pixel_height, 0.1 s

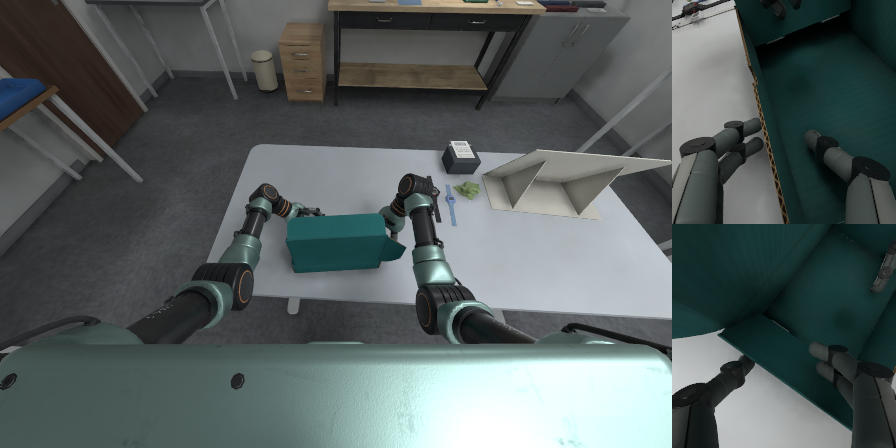R 129 676 361, -39 89 -24, -65 -8 75, 62, tips 0 -40 145, 12 34 146, -12 43 147. L -64 715 441, 69 73 -2, -27 22 -94, 43, tips 0 30 145, 12 -31 147, -12 -30 147. Base. Head 0 57. Camera 741, 0 84 54, 100 0 0

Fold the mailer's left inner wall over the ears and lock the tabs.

R371241063499504497482t500511498i500494499m500489499 L319229016501500500506t500507502i500500500m500500500 B500500500
